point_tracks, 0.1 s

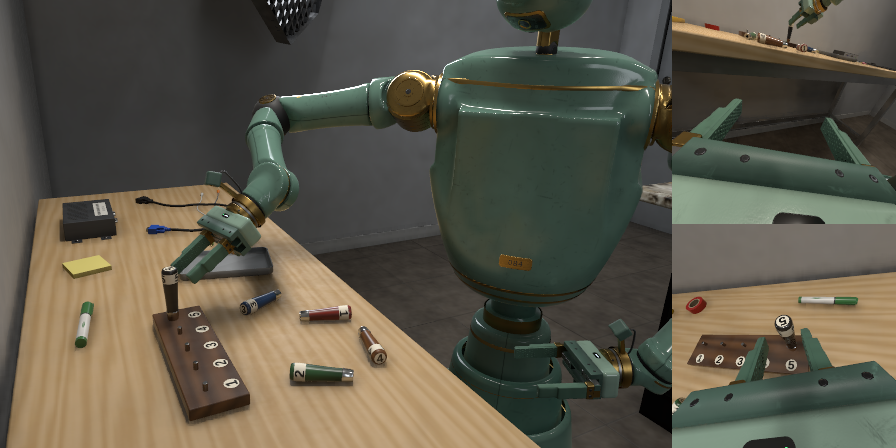R -244 75 880, -63 68 -38, -66 -22 71, 46. L 336 250 916, -100 5 3, 1 -28 96, 110. Camera 1314, 2 -95 -31
0: (237.6, 219.4, 0.925)
1: (195.9, 274.5, 0.857)
2: (177.2, 263.1, 0.904)
10: (602.5, 366.7, 0.912)
11: (519.4, 350.0, 0.978)
12: (545.1, 391.6, 0.854)

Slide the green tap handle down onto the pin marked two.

0: (243.6, 207.3, 0.911)
1: (206.0, 266.1, 0.846)
2: (187.8, 257.2, 0.896)
10: (602.5, 366.8, 0.912)
11: (519.4, 350.1, 0.978)
12: (545.2, 391.7, 0.854)
